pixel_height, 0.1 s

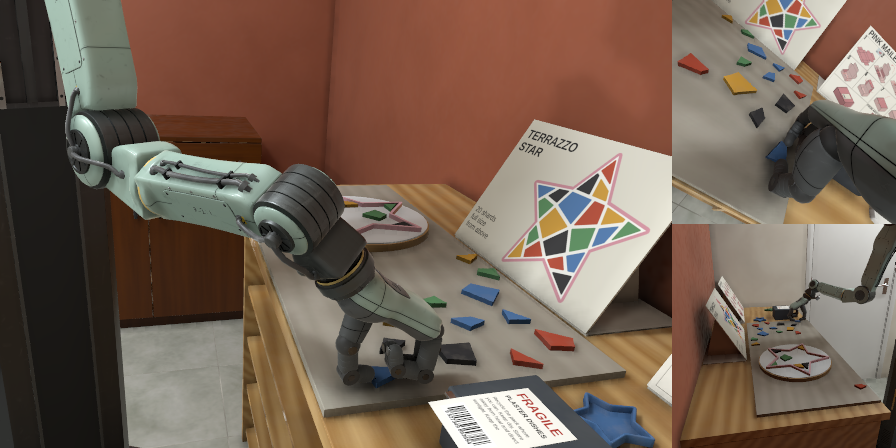R 88 393 545, 0 100 0, 96 0 27, 14, tips 23 32 129, 24 77 130, 8 53 86, -13 48 77. Base. Camera 409, 2 34 94, 100 -7 0

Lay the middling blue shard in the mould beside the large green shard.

R385371028500500500486t499503499i500496499m500500496r500500496
